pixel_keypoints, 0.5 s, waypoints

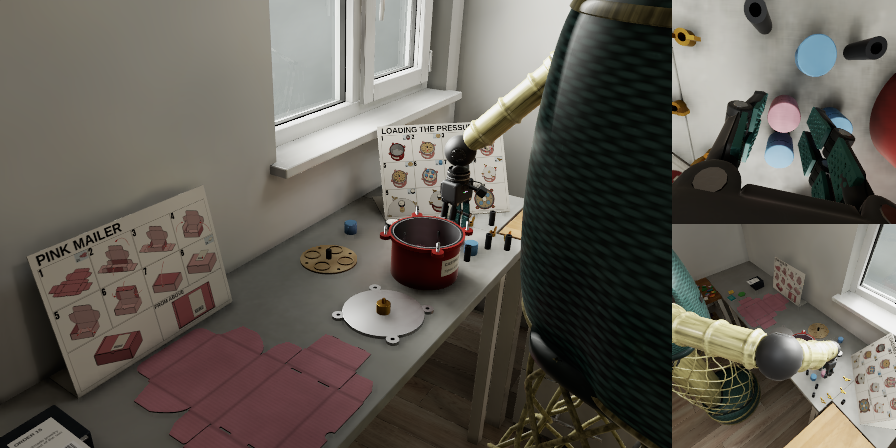R 344 7 1714, 1 90 44, -74 30 -60, 48. Base. Camera 810, 0 -90 -44

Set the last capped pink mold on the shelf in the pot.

R619453504623505504609515504 B500500500
